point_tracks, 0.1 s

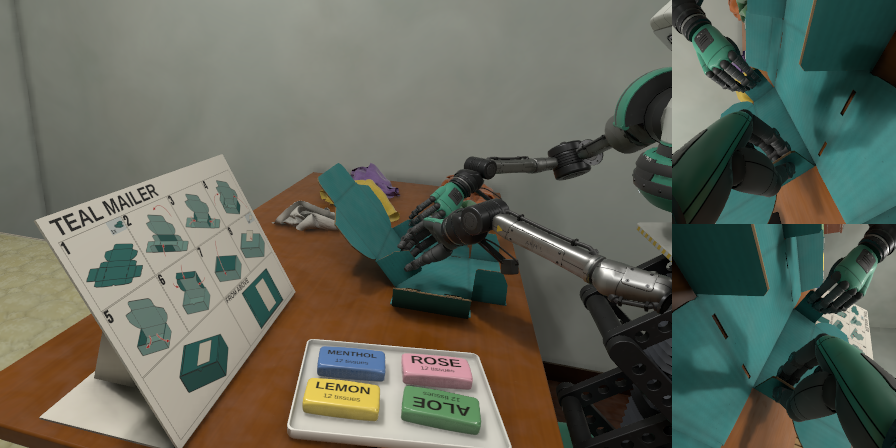R 209 17 1161, -71 58 40, -24 32 -91, 0, tips 16 41 123, 21 53 124, 5 54 124, -13 53 122, -28 52 110. L 151 85 952, -70 59 40, -29 27 -92, 0, tips 15 -42 123, 21 -54 125, 4 -54 125, -13 -53 122, -28 -53 109. Base. Camera 434, 5 -95 -32
0: (458.7, 200.8, 1.114)
1: (419.6, 228.7, 1.170)
2: (419.0, 231.4, 1.152)
3: (0.016, 0.041, 0.123)
4: (0.021, 0.053, 0.124)
5: (0.005, 0.054, 0.124)
6: (-0.013, 0.053, 0.122)
7: (-0.028, 0.052, 0.110)
10: (457.1, 230.5, 0.904)
11: (408.7, 266.6, 0.943)
12: (410.2, 263.1, 0.961)
13: (0.015, -0.042, 0.123)
14: (0.021, -0.054, 0.125)
15: (0.004, -0.054, 0.125)
16: (-0.013, -0.053, 0.122)
17: (-0.028, -0.053, 0.109)
base: (0.000, 0.000, 0.000)

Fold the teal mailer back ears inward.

0: (457.3, 201.8, 1.116)
1: (418.6, 229.6, 1.173)
2: (417.9, 232.4, 1.155)
3: (0.020, 0.070, 0.108)
4: (0.020, 0.036, 0.116)
5: (0.004, 0.045, 0.120)
6: (-0.011, 0.045, 0.118)
7: (-0.027, 0.053, 0.109)
10: (456.1, 232.4, 0.906)
11: (408.0, 268.6, 0.944)
12: (409.4, 265.1, 0.963)
13: (0.018, -0.071, 0.108)
14: (0.020, -0.037, 0.117)
15: (0.005, -0.046, 0.120)
16: (-0.012, -0.047, 0.119)
